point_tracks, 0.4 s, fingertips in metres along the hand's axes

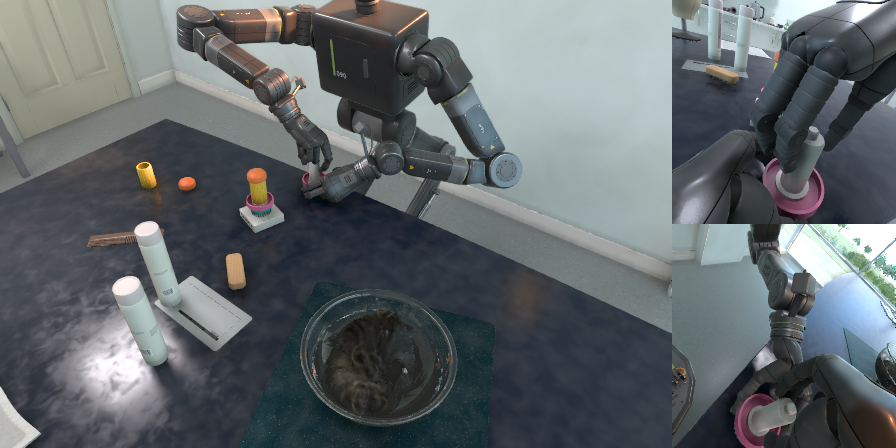R -59 -161 1216, -2 76 65, 88 32 -35, 39, tips 15 20 125, 23 73 126, 7 74 126, -10 40 66, -22 39 59. L -58 -104 1262, -63 14 77, 63 -48 61, 50, tips 15 -12 125, 24 -79 125, 6 -76 125, -10 -43 56, -22 -42 51. Base. Camera 765, 1 -76 -65
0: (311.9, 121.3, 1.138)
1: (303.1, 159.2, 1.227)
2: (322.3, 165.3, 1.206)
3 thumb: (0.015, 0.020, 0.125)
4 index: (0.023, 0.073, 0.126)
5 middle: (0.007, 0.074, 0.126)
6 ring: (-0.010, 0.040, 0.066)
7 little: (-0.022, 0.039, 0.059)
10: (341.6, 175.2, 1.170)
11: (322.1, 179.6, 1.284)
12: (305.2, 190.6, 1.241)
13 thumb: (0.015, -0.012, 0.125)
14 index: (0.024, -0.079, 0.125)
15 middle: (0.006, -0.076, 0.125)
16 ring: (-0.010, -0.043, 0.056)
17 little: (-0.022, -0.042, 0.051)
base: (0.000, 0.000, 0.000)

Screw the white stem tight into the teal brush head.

0: (312.1, 121.1, 1.138)
1: (301.9, 163.4, 1.211)
2: (323.6, 160.6, 1.222)
3 thumb: (0.014, 0.019, 0.125)
4 index: (0.023, 0.074, 0.126)
5 middle: (0.006, 0.074, 0.126)
6 ring: (-0.010, 0.040, 0.065)
7 little: (-0.021, 0.039, 0.059)
10: (341.6, 175.1, 1.170)
11: (320.3, 180.7, 1.279)
12: (307.0, 189.3, 1.245)
13 thumb: (0.016, -0.023, 0.124)
14 index: (0.023, -0.071, 0.125)
15 middle: (0.006, -0.072, 0.124)
